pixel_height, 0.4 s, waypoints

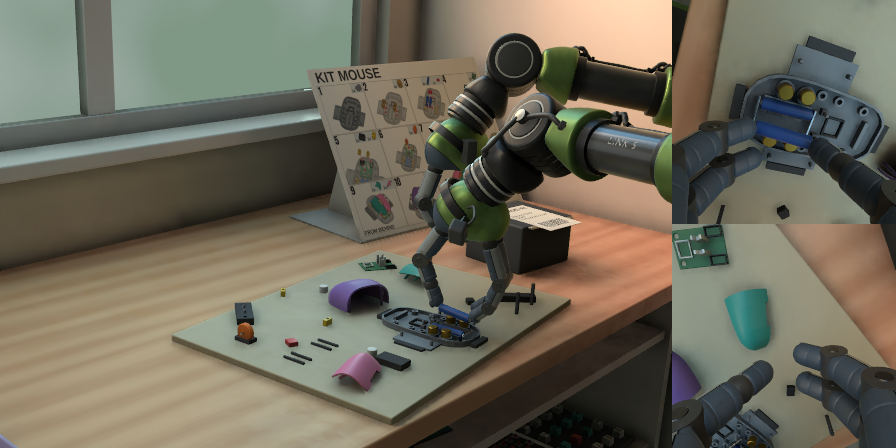R 171 364 1217, 0 100 1, 96 0 28, 15, tips 0 -16 145, 12 15 147, -12 15 146. L 160 406 1051, -7 100 6, -90 -9 42, 35, tips 0 26 145, 12 -28 146, -12 -23 146. Base. Camera 457, 1 29 96, 100 -3 0

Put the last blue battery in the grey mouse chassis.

R451228093t500500500i500500499m500500500 L455307041499499498485t500497499i500505499m500500499 B500500500
